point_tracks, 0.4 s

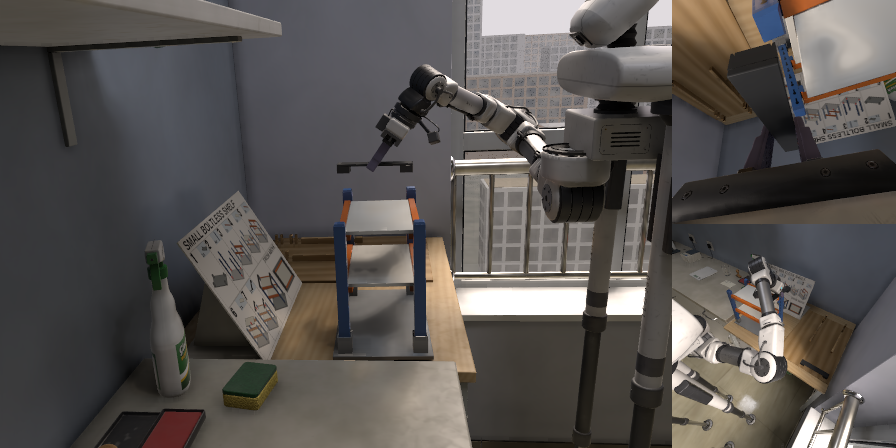R 89 -142 1316, -53 78 32, -17 27 -95, 28. Base. Camera 579, -5 -96 -28
0: (401.0, 120.7, 1.277)
1: (373.4, 161.6, 1.339)
2: (371.2, 165.0, 1.293)
base: (0.000, 0.000, 0.000)

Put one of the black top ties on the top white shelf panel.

0: (404.8, 128.8, 1.266)
1: (375.7, 170.6, 1.317)
2: (375.6, 173.6, 1.280)
